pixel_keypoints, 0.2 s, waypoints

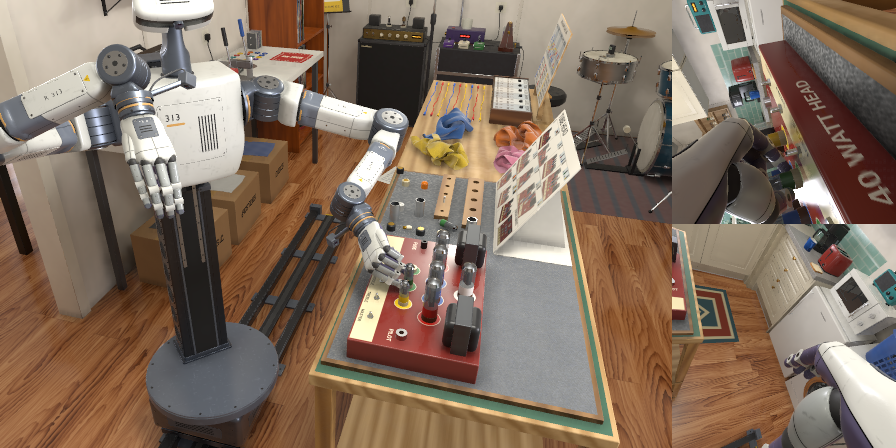R -299 -52 956, -1 86 51, 50 45 -74, 96, tips 15 -12 123, 21 106 124, 4 106 125, -13 107 122, -28 104 102. L 151 120 1186, 82 57 7, 26 -48 84, 5, tips 8 -34 123, 15 -62 125, 7 -45 63, -10 -43 56, -22 -42 51. Base. Camera 788, 2 -86 -51

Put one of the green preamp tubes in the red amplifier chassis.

R322360498323437498342478498 L524544506568587505568594510t511462481i508538479m500500500r500500500l501501501
